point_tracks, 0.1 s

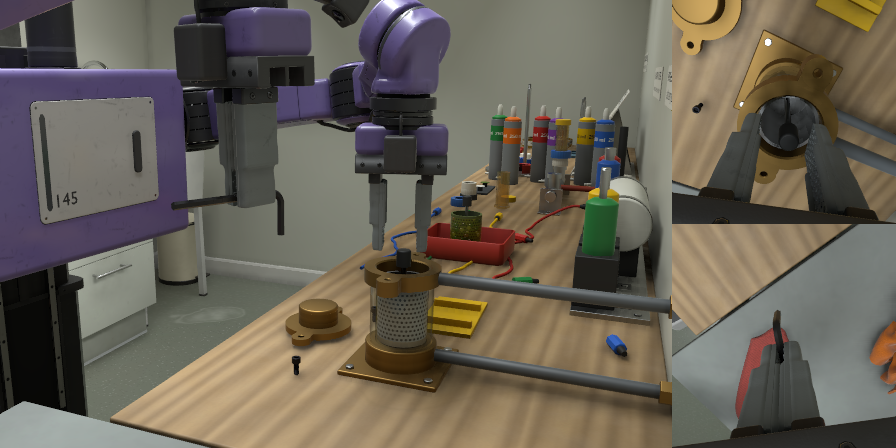R -63 -26 492, 2 97 23, 69 16 -71, 4. L 70 15 734, 0 98 21, 99 3 -14, 36. Base. Camera 323, 0 -98 -22
0: (241.0, 15.8, 0.464)
1: (239.7, 185.1, 0.501)
2: (259.0, 189.0, 0.484)
10: (401.5, 126.2, 0.709)
11: (424.7, 237.9, 0.730)
12: (373.6, 236.1, 0.738)
base: (0.000, 0.000, 0.000)

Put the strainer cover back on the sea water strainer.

0: (240.7, 15.4, 0.465)
1: (240.9, 184.9, 0.500)
2: (257.3, 188.2, 0.485)
10: (372.1, 109.7, 0.743)
11: (410.5, 217.0, 0.763)
12: (332.4, 214.8, 0.776)
